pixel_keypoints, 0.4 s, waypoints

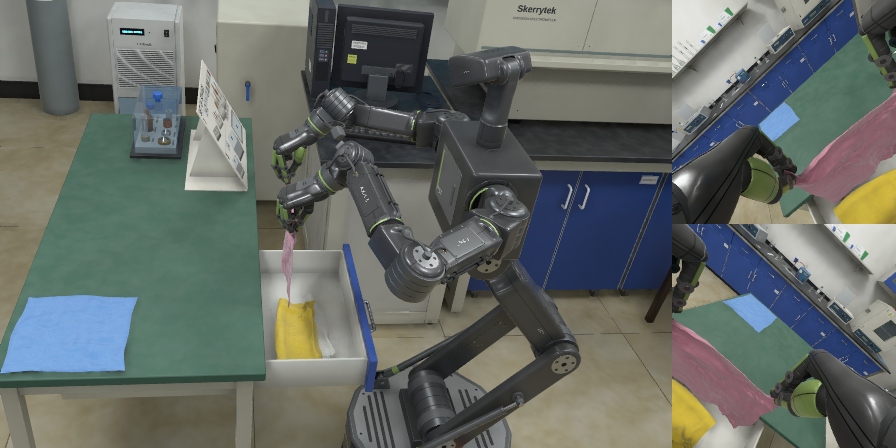R -123 -115 1714, -16 84 52, -96 -1 -28, 0, tips 14 43 125, 25 45 124, 7 50 127, -10 43 56, -22 42 51. L -100 4 1540, -18 82 54, 98 15 10, 0, tips 15 -36 124, 24 -47 125, 7 -45 125, -10 -43 56, -22 -42 51. Base. Camera 1918, 9 -83 -55

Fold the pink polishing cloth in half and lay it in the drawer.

R461372488461437489450436488t504527487i494490495m497484491r500500500l500500500 L469441487465512487456510487t501490497i498505498m499504498r500500500l500500500 B500500500
